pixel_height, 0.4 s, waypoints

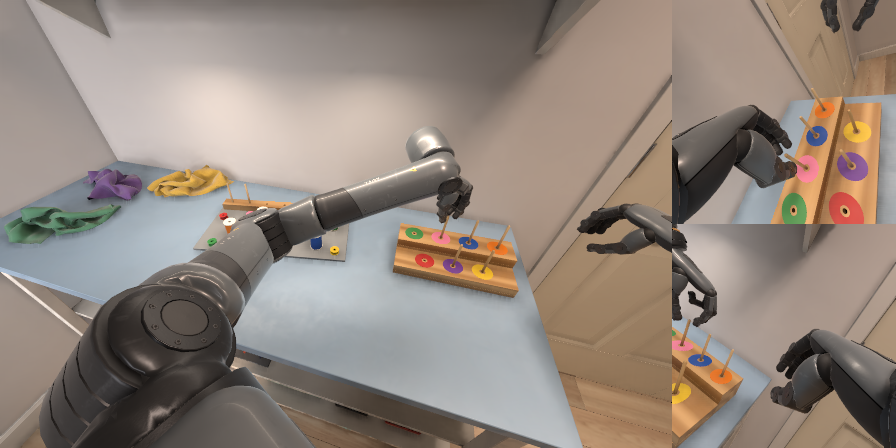R 525 368 396, -18 87 47, 7 -46 88, 23, tips 17 27 123, 25 66 125, 6 66 125, -14 67 121. L 281 405 519, 4 100 1, -85 4 -53, 20, tips 17 -29 123, 25 -66 125, 6 -65 124, -13 -40 67. Base. Head 41 40. Camera 547, 0 64 77, 100 0 0

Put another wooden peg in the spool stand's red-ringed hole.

R592236179500500501501t500499500i500500500m500500500r499500500 L432191199500500501501t500500500i500500500m500500500r500500500 B500500501 E496500
